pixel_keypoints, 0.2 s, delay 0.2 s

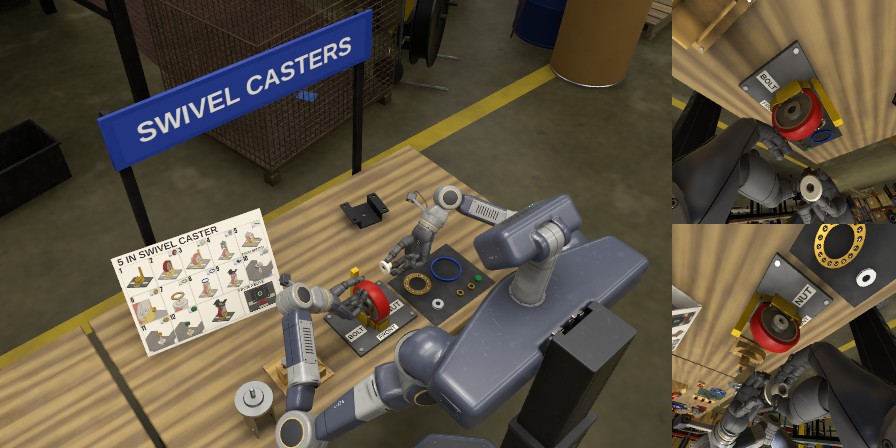R 143 106 1621, -78 46 -43, 12 78 61, 13, tips 15 33 124, 24 61 125, 6 62 125, -10 43 56, -22 42 51. L 65 165 1595, 77 -46 44, -12 -78 -61, 32, tips 15 -24 124, 24 -70 125, 7 -70 125, -10 -40 66, -22 -40 59. Base. Camera 1472, -1 -70 -72

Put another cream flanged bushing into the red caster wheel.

R578537500546565503545574498t502514495i499494498m500494498r500500500l500500500 L488629499524579491523605506t500512500i500488500m500488500r500500500l500500500
